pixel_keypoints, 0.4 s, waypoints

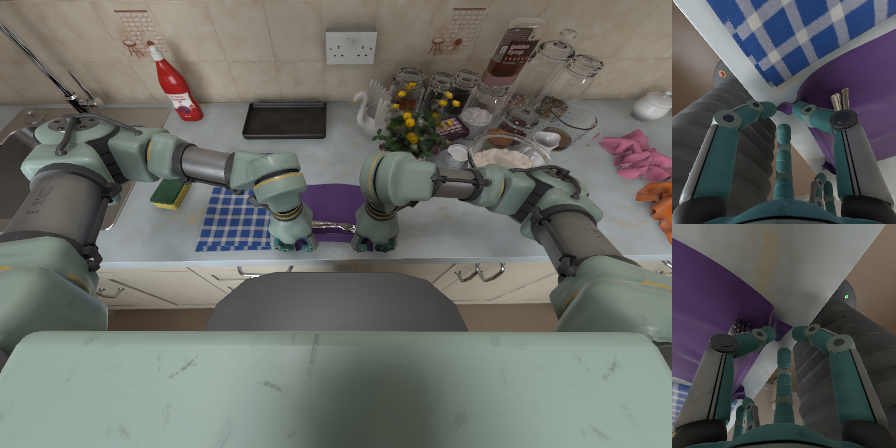R 84 45 593, 0 49 87, 0 87 -49, 23, tips 0 -19 146, 17 10 147, -17 10 147. L -91 45 593, 0 49 87, 1 -87 49, 23, tips 0 20 147, 17 -9 147, -17 -10 146. Base. Head 0 60. Camera 1483, 0 -50 -87

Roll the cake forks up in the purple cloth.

R541492513533516514534544509t500500500i500500500m500500500 L453491516463515515461543510t500500499i500500500m500500500 B500500500
